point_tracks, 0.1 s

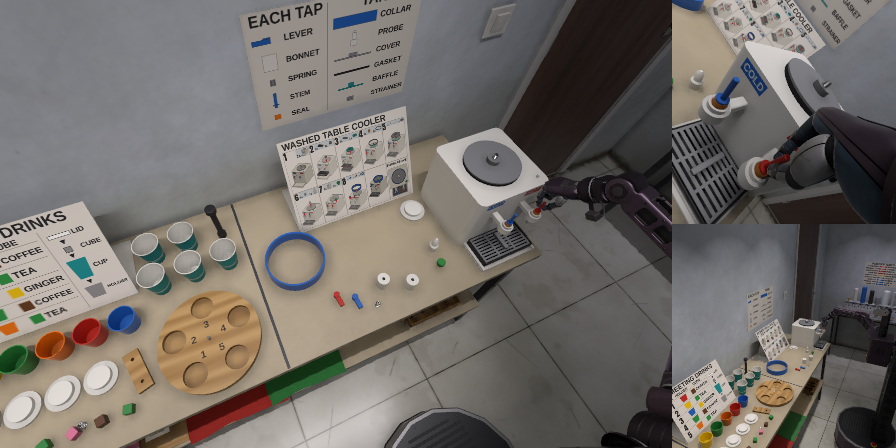R 568 -53 970, -3 47 88, -70 -64 32, 0, tips 13 29 105, 14 45 106, 6 38 53, -8 36 47, -18 35 43. Base. Camera 988, 2 -53 -85
0: (567.5, 178.5, 0.865)
1: (544.2, 206.1, 0.967)
2: (537.7, 201.6, 0.974)
3: (0.013, 0.029, 0.105)
4: (0.014, 0.045, 0.106)
5: (0.006, 0.038, 0.053)
6: (-0.008, 0.036, 0.047)
7: (-0.018, 0.035, 0.043)
base: (0.000, 0.000, 0.000)

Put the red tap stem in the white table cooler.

0: (567.4, 178.5, 0.865)
1: (544.3, 206.3, 0.967)
2: (537.4, 201.4, 0.974)
3: (0.013, 0.026, 0.105)
4: (0.014, 0.048, 0.106)
